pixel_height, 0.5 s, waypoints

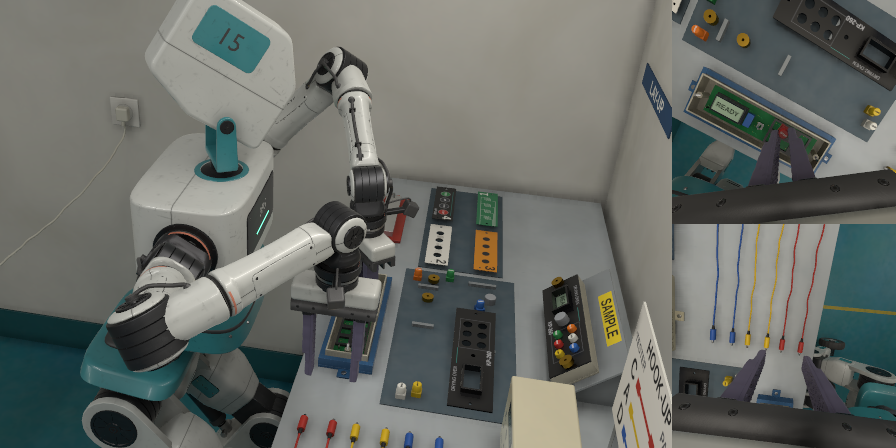R 32 816 966, 0 100 0, -98 0 18, 60. L 98 874 1228, 6 100 3, 45 0 -89, 15. Base. Camera 955, 2 50 87, 100 -5 0

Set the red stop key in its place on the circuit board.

R331367139 L343316057499485501497 B500500500
